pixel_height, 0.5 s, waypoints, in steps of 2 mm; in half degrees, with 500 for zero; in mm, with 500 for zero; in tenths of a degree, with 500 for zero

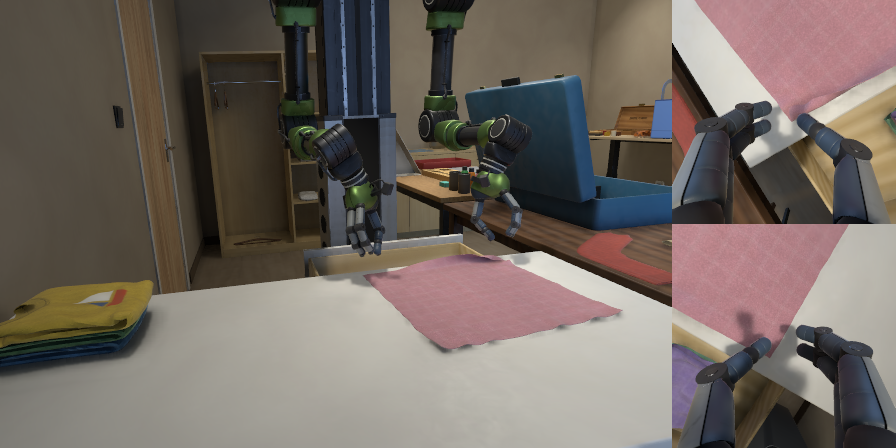R 64 275 893, 13 90 -42, -59 -27 -76, 27, tips 0 -23 146, 12 21 146, -12 21 147. L 377 276 978, 10 90 -42, -83 31 46, 27, tips 0 23 146, 12 -22 146, -12 -21 147. Base. Camera 1149, -1 24 97, 100 4 0

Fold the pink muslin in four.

R398268432510435530501t500500500i500500500m500501500 L530248433521542489501t500500500i500500500m500500500 B500500500
